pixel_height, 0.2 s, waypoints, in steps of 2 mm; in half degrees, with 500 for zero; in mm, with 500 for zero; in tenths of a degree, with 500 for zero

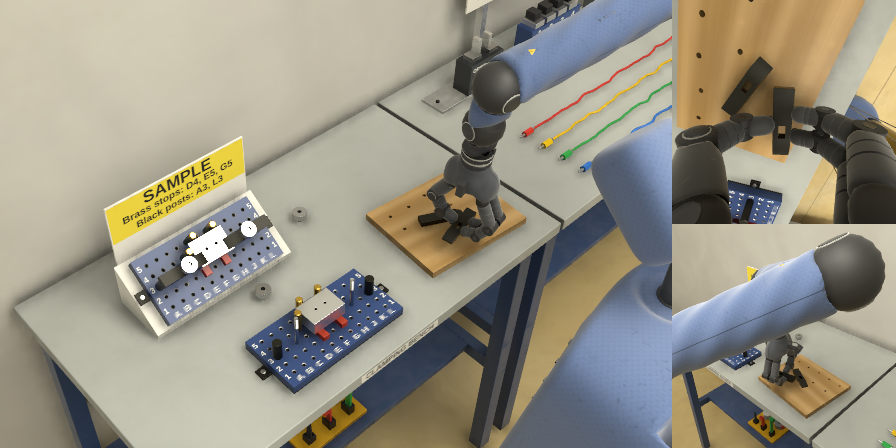R 259 1239 1275, -4 100 5, 81 6 -58, 18, tips 0 -23 158, 15 18 160, -15 18 160. Base. Camera 2155, 1 70 72, 100 -1 0

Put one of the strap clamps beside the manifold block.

R415227495515513529485t500508497i500493497m500494497 B500500500
